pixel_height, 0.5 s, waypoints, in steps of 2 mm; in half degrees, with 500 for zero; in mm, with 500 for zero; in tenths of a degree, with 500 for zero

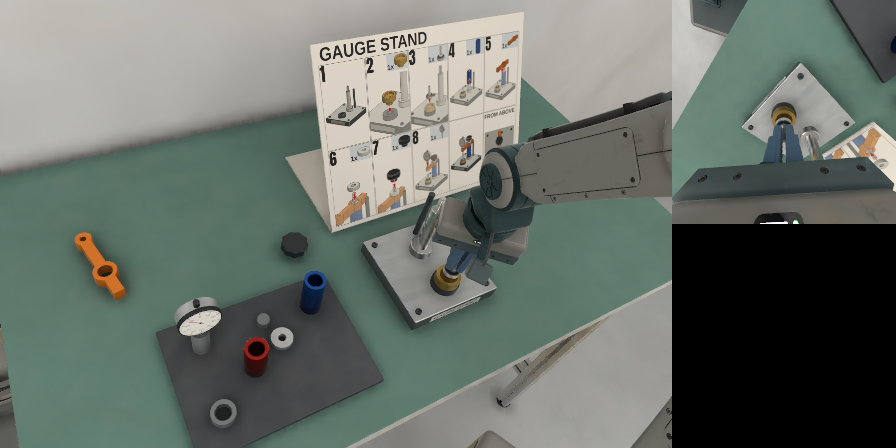R 267 589 435, 4 98 17, -97 -1 25, 4. Base. Camera 1537, 11 77 63, 99 -15 0

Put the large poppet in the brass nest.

R454263471501500499496 B500500500
